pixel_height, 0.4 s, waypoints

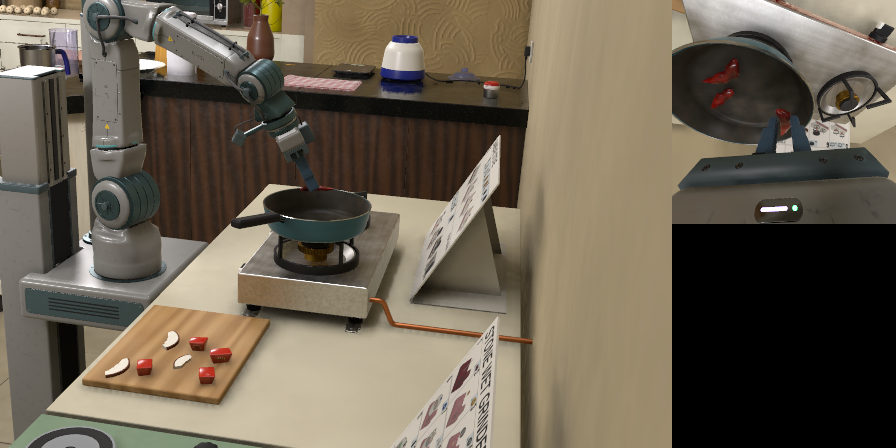R -27 492 1684, 46 89 8, -17 0 98, 18. Base. Camera 719, 1 32 95, 100 -4 0

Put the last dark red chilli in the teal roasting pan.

R325207176500502499492 B500500500
